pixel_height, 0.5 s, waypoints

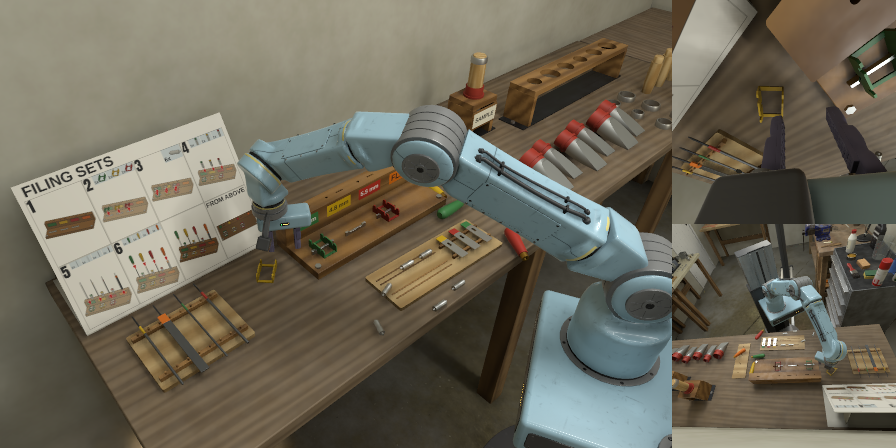R -135 749 847, 0 100 0, 98 0 18, 43. Camera 819, -1 63 77, 100 1 0

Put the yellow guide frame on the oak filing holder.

R254254053500528500500
